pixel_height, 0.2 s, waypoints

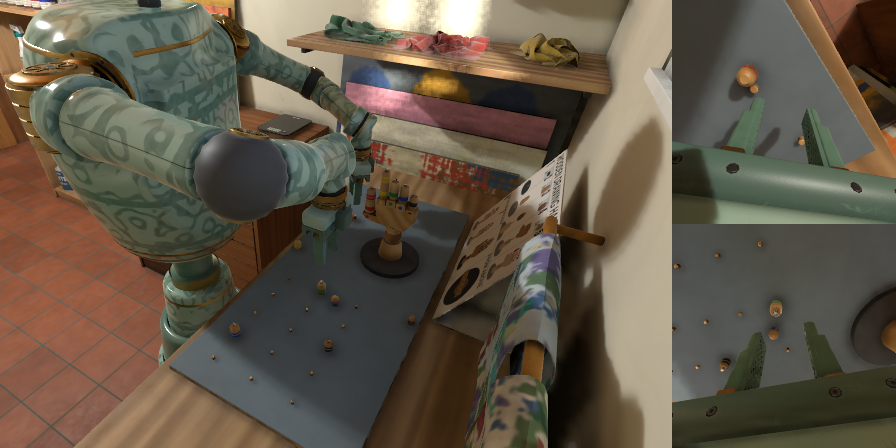R -1 494 602, 0 100 1, 47 -1 88, 41. L 72 553 926, 0 100 1, -20 -1 98, 41. Base. Camera 617, 2 58 82, 100 -4 0

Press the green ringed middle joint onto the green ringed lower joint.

R322266087 L353195063 B500500500
